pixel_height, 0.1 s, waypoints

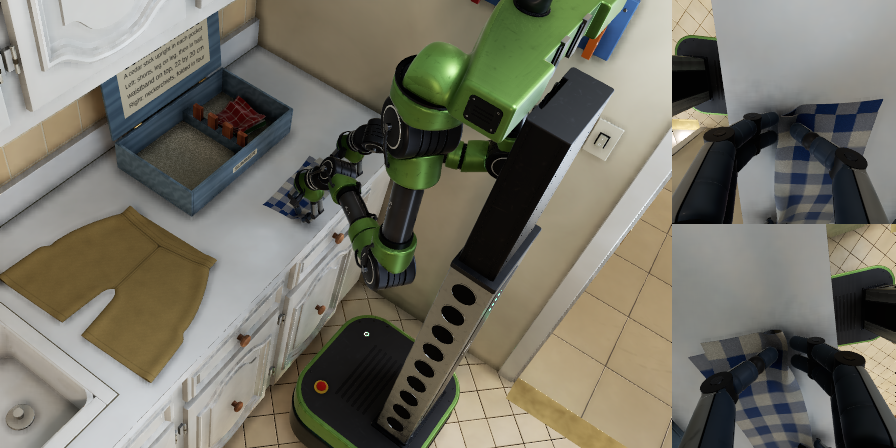R 257 1516 1445, -3 100 3, 73 4 -69, 13, tips 0 -15 145, 12 14 146, -12 14 146. L 143 1518 1282, -3 100 1, -80 -3 59, 12, tips 0 15 145, 12 -14 147, -12 -14 146. Base. Camera 1539, 12 77 63, 99 -15 0

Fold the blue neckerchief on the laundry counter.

R346176024501500501510t500495500i500505500m500505500 L306215022501500500510t500506500i500496500m500495500
